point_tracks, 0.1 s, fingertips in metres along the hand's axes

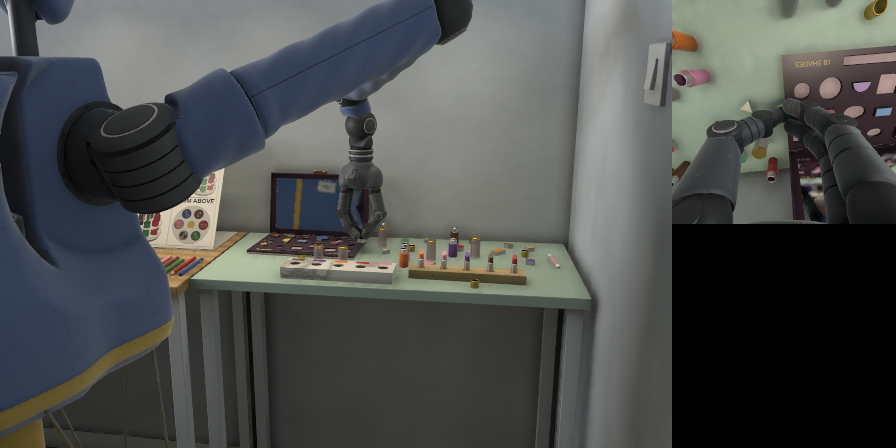R 63 17 1646, 1 97 24, -92 -8 37, 0, tips 0 -12 176, 15 7 178, -15 11 178. Base. Camera 459, -1 -97 -24
0: (360.0, 182.4, 1.618)
1: (363.8, 230.0, 1.642)
2: (356.4, 229.3, 1.650)
3 thumb: (0.000, -0.012, 0.176)
4 index: (0.015, 0.007, 0.178)
5 middle: (-0.015, 0.011, 0.178)
base: (0.000, 0.000, 0.000)

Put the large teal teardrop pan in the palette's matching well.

0: (354.9, 181.3, 1.630)
1: (358.9, 228.4, 1.656)
2: (351.1, 228.0, 1.661)
3 thumb: (0.000, -0.008, 0.175)
4 index: (0.015, 0.004, 0.176)
5 middle: (-0.015, 0.007, 0.176)
